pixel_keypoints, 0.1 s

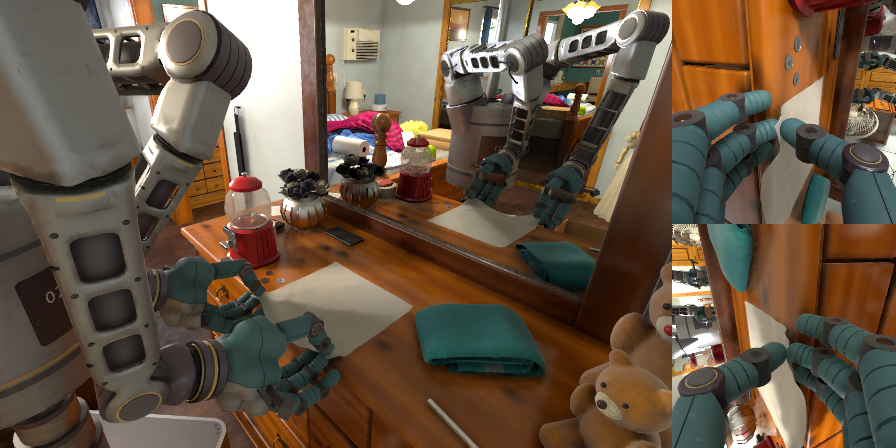R -29 255 712, 66 17 73, -34 93 10, 0, tips 0 -11 228, 37 27 235, 0 15 231, -37 27 235. L -201 173 894, 66 17 74, 35 -93 -10, 0, tips 0 10 228, 37 -27 234, 0 -15 231, -37 -26 234. Camera 562, -1 -91 -42

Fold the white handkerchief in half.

R437701500t500511496i500500499m500492497r500500499 Lt500490495i500500500m500516493r500500500
